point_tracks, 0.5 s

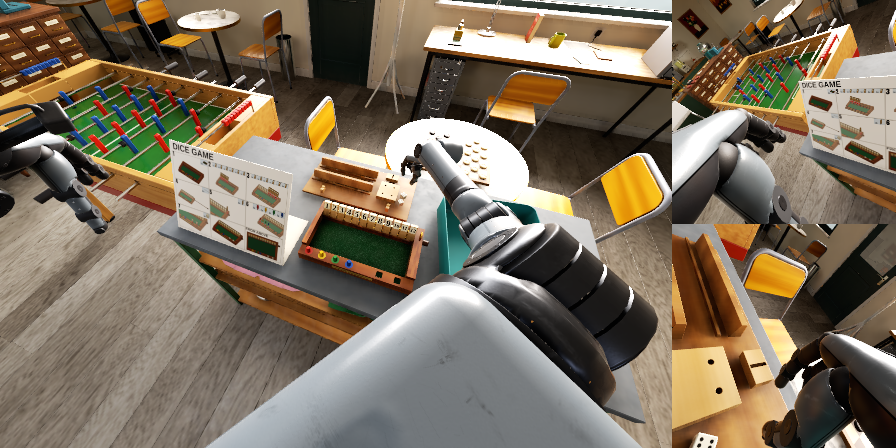R 284 -184 940, -2 57 82, -30 -79 54, 22, tips 17 20 123, 26 73 125, 6 44 75, -13 40 67. L -363 -39 362, 0 59 81, 56 67 -49, 96, tips 17 13 122, 29 -106 123, 6 -107 125, -18 -107 121. Base. Head -34 54. Camera 707, 0 -59 -81
0: (417.1, 150.7, 0.841)
1: (410.4, 179.5, 0.929)
2: (405.4, 172.1, 0.952)
3: (0.017, 0.020, 0.123)
4: (0.026, 0.073, 0.125)
5: (0.006, 0.044, 0.075)
6: (-0.013, 0.040, 0.067)
10: (3.9, 122.7, 0.265)
11: (95.8, 222.6, 0.333)
12: (90.2, 174.5, 0.390)
13: (0.017, 0.013, 0.122)
14: (0.029, -0.106, 0.123)
15: (0.006, -0.107, 0.125)
16: (-0.018, -0.107, 0.121)
base: (0.000, 0.000, 0.000)
head: (-0.594, 0.943)

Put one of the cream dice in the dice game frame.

0: (417.0, 158.9, 0.810)
1: (409.5, 188.0, 0.897)
2: (405.7, 179.9, 0.920)
4: (0.026, 0.073, 0.124)
5: (0.006, 0.044, 0.076)
10: (4.3, 122.6, 0.265)
11: (96.0, 222.4, 0.334)
12: (90.4, 174.4, 0.390)
